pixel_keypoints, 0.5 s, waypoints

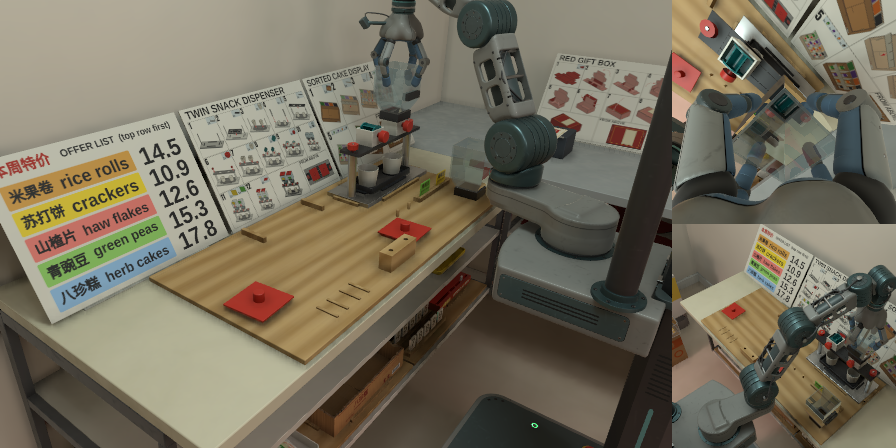R 163 -386 1449, -3 89 45, 62 -34 71, 85, tips 0 -52 157, 52 0 158, 0 52 157, -52 0 157. Base. Camera 607, 2 -89 -45

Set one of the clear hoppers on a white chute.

R564212501549288499572278503t500497500i503500500m500503500r497500500 B500500500
